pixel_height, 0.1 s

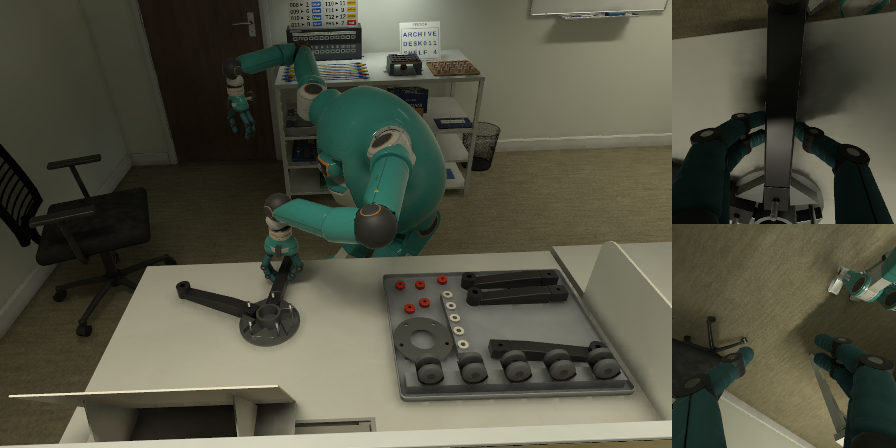R -381 680 1634, -1 100 0, 75 0 -66, 67, tips 0 -43 145, 12 41 147, -12 42 147. L -175 843 980, -5 100 3, 99 5 -12, 26, tips 0 18 145, 12 -25 146, -12 -25 146. Base. Camera 872, -2 56 83, 100 3 0

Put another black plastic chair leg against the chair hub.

R241131193500500500501t500500500i500500500m500500500 L282274030500499500485t500475488i500524491m500524491
